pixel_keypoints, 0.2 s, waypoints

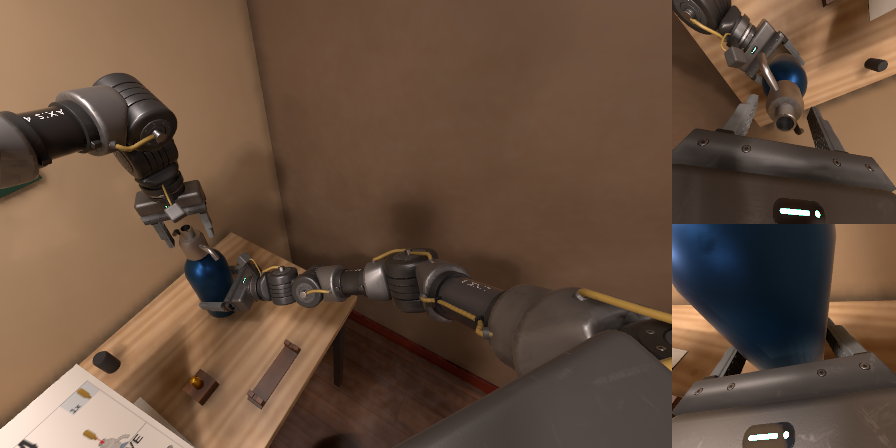R -316 166 772, -93 10 34, 18 -70 69, 96. L -310 26 629, 0 70 71, -94 25 -25, 70. Base. Camera 741, 0 -70 -71

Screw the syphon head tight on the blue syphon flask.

R417592499369620504388569495 L335460517344529522368518508 B500500500
